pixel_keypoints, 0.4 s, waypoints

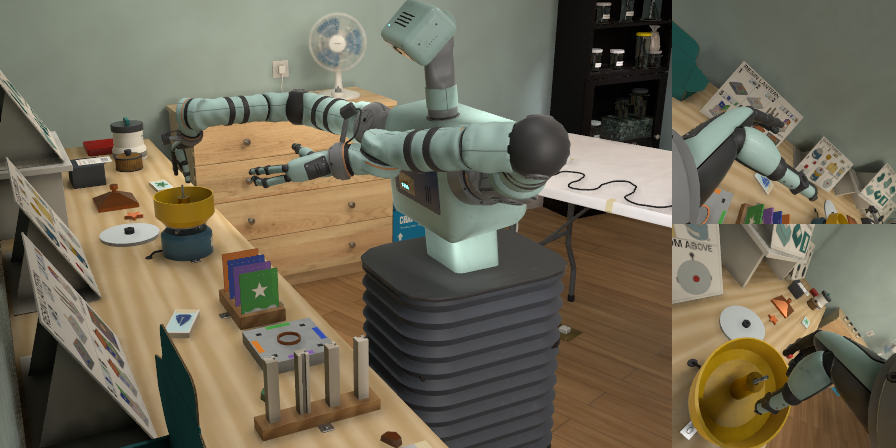R -400 -127 2044, 2 94 34, -49 -29 82, 53, tips 12 -2 105, 15 81 106, 4 46 89. L -107 -113 1403, -64 -20 74, 70 -53 47, 81, tips 13 10 103, 18 -89 104, 3 -89 105. Base. Camera 783, -2 -94 -34

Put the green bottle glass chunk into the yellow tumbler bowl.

R342358500352432498341420502t500491498i497507498m501490474 L481419500 B500500500
